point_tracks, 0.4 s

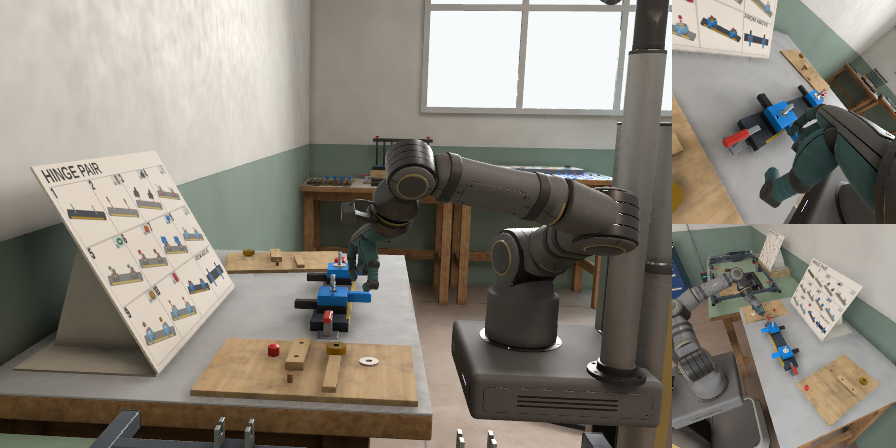R 35 95 931, -12 98 14, -27 -17 95, 33, tips 12 8 91, 13 70 92, 5 37 62. Base. Camera 327, 2 -99 -17
0: (367.9, 207.4, 0.913)
1: (363.7, 290.5, 0.906)
2: (353.0, 281.2, 0.956)
3: (0.012, 0.008, 0.091)
4: (0.013, 0.070, 0.092)
5: (0.005, 0.037, 0.062)
base: (0.000, 0.000, 0.000)

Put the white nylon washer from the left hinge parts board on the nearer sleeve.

0: (378.3, 241.3, 0.819)
1: (374.0, 334.6, 0.810)
2: (361.4, 322.0, 0.860)
3: (0.012, 0.008, 0.092)
4: (0.012, 0.070, 0.092)
